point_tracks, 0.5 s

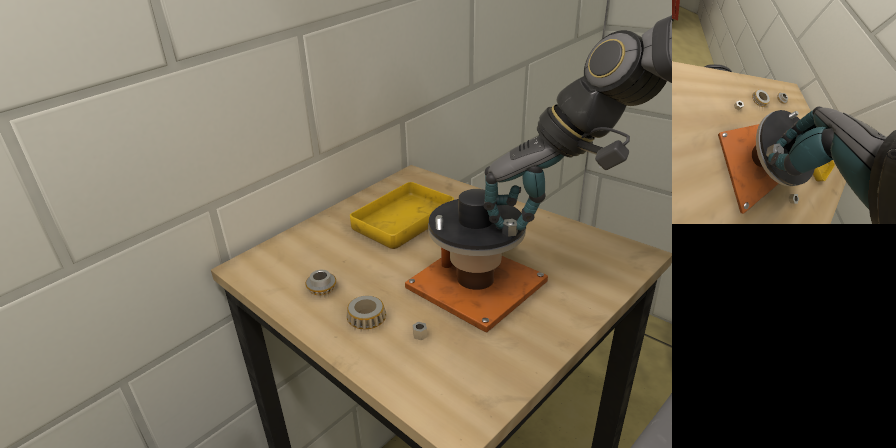R 222 -3 689, 12 85 51, -94 -7 34, 4, tips 13 28 104, 13 51 105, 5 36 58. Base. Camera 504, -12 -85 -51
0: (514.5, 131.8, 0.628)
1: (519.5, 221.1, 0.685)
2: (499.9, 219.7, 0.693)
3: (0.013, 0.028, 0.104)
4: (0.013, 0.051, 0.105)
5: (0.005, 0.036, 0.058)
base: (0.000, 0.000, 0.000)

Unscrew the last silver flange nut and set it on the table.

0: (513.2, 131.8, 0.629)
1: (514.1, 217.5, 0.694)
2: (503.1, 223.2, 0.686)
3: (0.014, 0.043, 0.098)
4: (0.016, 0.034, 0.099)
5: (0.005, 0.036, 0.055)
